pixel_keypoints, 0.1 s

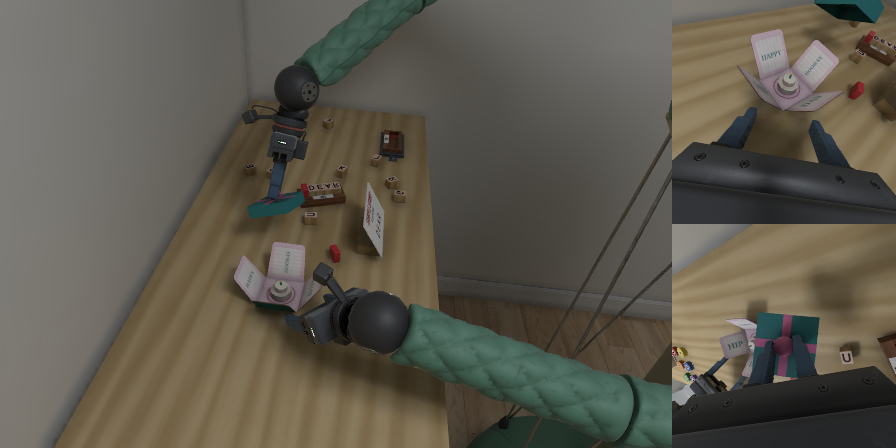R -126 -68 1009, -24 94 25, 2 -25 97, 25. L -45 153 872, -51 7 86, 79 -35 50, 74. Base. Camera 717, 5 -78 -63

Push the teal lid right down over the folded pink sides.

R438377463427470458429466454 L509636500 B500500500
